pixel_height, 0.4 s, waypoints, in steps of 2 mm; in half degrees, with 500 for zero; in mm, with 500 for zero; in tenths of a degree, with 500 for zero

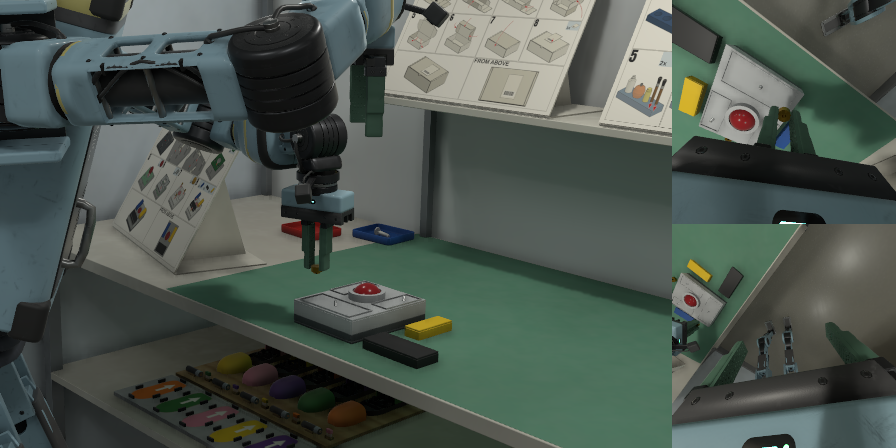R 41 190 1355, 0 100 0, 14 0 -99, 110. L -21 476 1712, 0 100 2, -88 0 47, 17. Base. Camera 1362, 0 23 97, 100 -2 0

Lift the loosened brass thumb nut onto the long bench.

R364119586 L292268431500592502495 B500500500
